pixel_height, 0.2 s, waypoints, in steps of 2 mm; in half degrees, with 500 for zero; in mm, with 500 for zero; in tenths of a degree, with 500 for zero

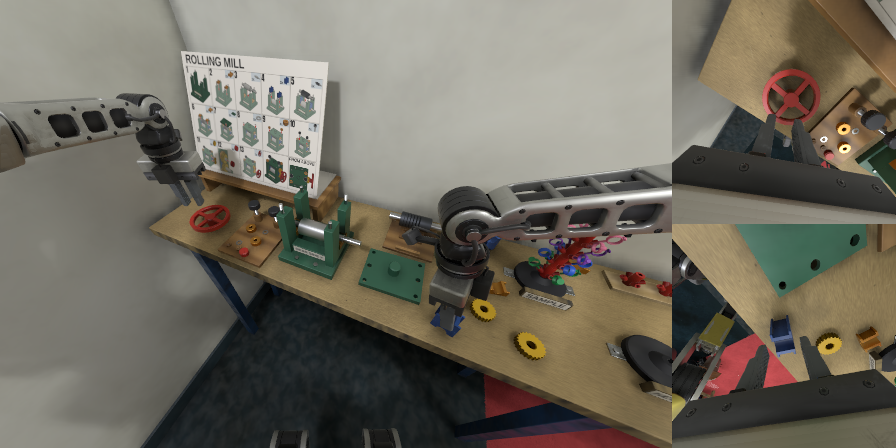R 210 395 181, 20 97 -16, 62 0 79, 44. L -363 351 449, 0 100 0, 100 0 1, 24. Base. Camera 1292, 0 70 72, 100 0 0

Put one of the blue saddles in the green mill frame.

R448314440500500500500 B500500500
